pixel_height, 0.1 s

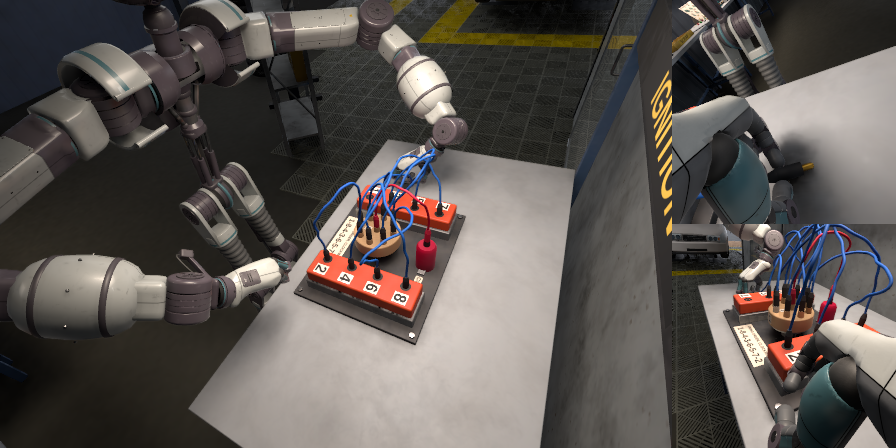R -263 683 506, -8 89 46, 94 -8 32, 7, tips 25 39 133, 26 77 135, 8 55 93. L 163 798 968, 1 100 3, 100 -1 -8, 6, tips 24 -39 133, 26 -77 135, 9 -54 92. Base. Camera 807, -10 70 70, 99 14 0

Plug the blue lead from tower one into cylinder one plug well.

R269279124500500500501t500500500i500501500m501500501 L409183009500500500500t500500500i500500500m500500500 B500500500
